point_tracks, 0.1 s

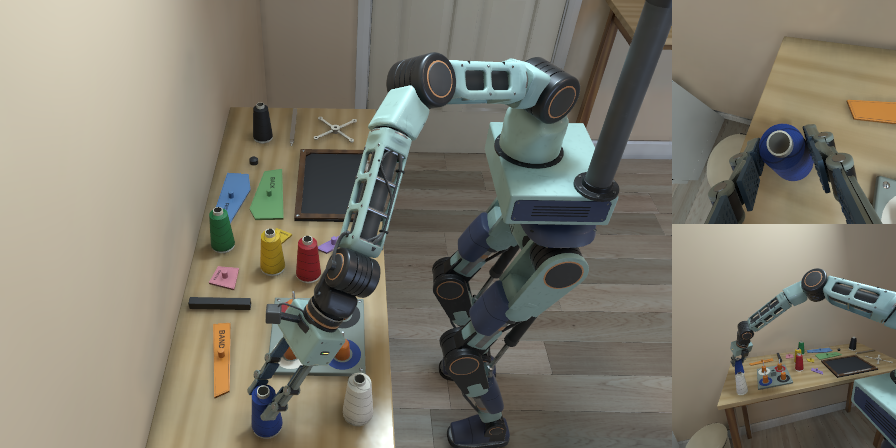R -120 297 1109, -52 79 33, -48 -59 64, 44. Base. Camera 1057, 1 -74 -67
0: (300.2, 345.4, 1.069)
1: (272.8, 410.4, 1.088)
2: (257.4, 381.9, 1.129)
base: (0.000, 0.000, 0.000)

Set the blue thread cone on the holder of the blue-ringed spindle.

0: (300.1, 342.4, 1.063)
1: (271.4, 405.6, 1.086)
2: (258.2, 381.3, 1.121)
